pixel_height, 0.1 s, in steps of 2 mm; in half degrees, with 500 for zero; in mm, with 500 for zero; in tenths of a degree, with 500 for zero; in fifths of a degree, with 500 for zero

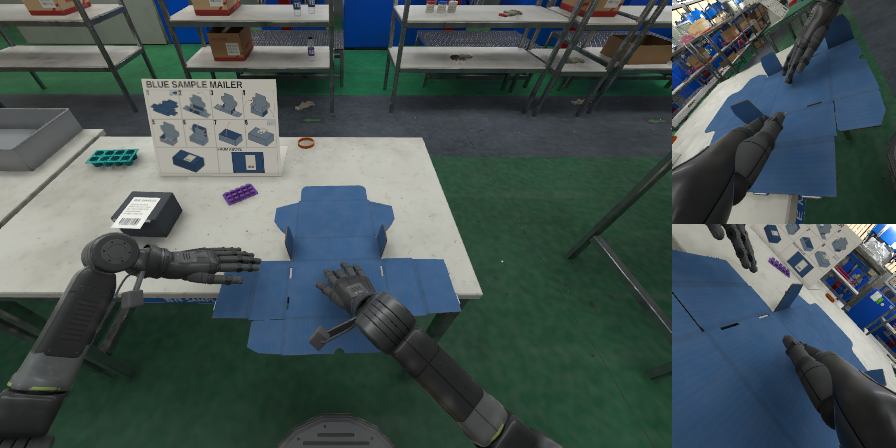R 20 602 289, -3 100 9, -35 -9 93, 20, tips 56 104 74, 26 141 100, 5 137 117, -18 144 97, -40 123 85. L -269 577 322, 13 99 -4, -86 9 -50, 30, tips 55 -104 74, 27 -144 97, 5 -153 102, -18 -145 98, -40 -124 84. Base. Head 0 46. Camera 1404, 0 74 68, 100 0 0

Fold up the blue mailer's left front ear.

R344312395508502503503t500500500i500502497m499509493r500499501l500500500 L210312409503488498499t500500500i500500500r500500500l500500500 B500500500 E500500
